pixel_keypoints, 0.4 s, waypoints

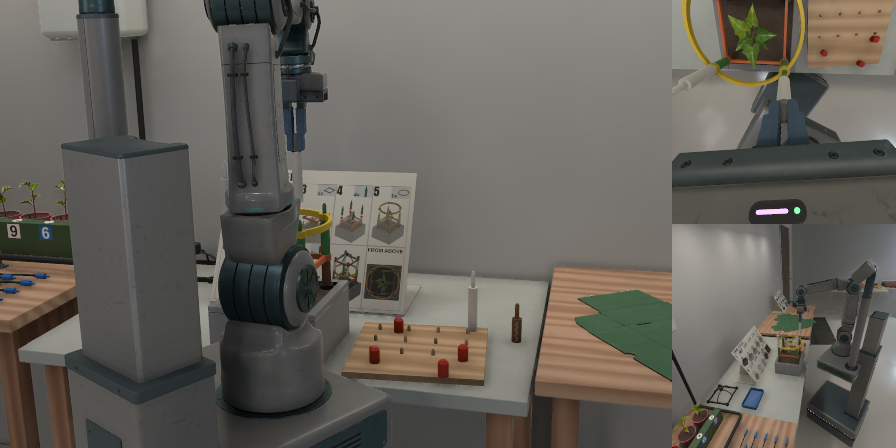R -70 -140 1465, 3 97 25, 98 1 -18, 7. Base. Camera 1367, -3 -97 -24

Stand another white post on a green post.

R457287503454391502465391503 B500500500
